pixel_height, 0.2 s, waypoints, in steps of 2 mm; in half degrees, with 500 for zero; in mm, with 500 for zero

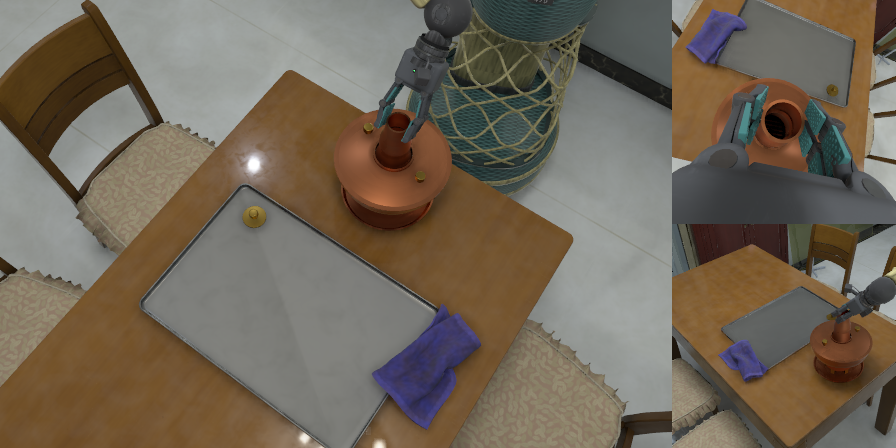R 126 1096 707, -35 77 -54, -84 0 54, 51. Camera 2181, 0 91 41, 100 0 0

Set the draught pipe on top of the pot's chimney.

R397124542499500500525
